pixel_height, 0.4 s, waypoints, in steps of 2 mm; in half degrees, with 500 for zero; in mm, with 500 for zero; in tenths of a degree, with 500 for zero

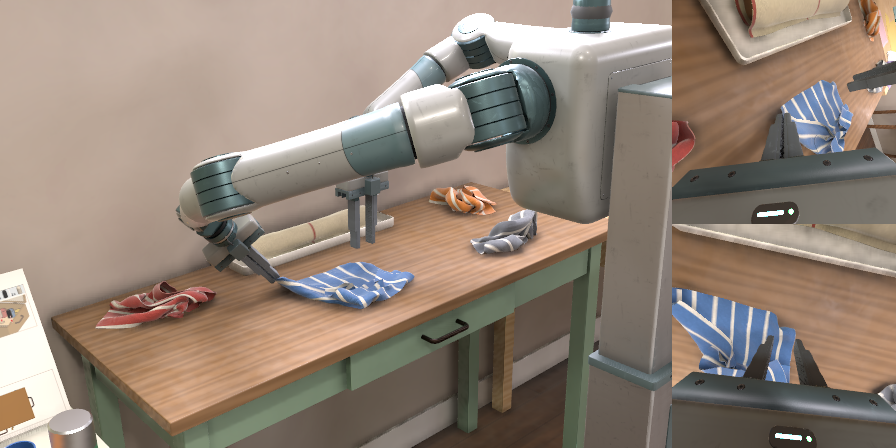R 35 688 1760, -2 100 -2, 74 3 67, 38. L -174 718 1641, 50 76 41, 77 -61 19, 2. Base. Camera 1622, -1 34 94, 100 4 0

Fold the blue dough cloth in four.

R358248457503505497497 L271274452500499500499 B500500500
